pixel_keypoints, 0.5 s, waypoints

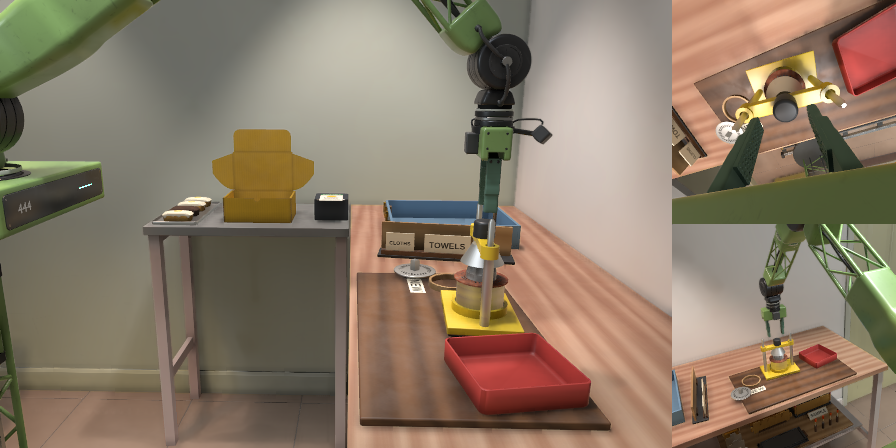R 267 -32 943, 0 97 24, -13 23 -96, 58. Base. Camera 1237, 0 -97 -24

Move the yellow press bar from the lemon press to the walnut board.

R651412510643504510650520511 B500500500
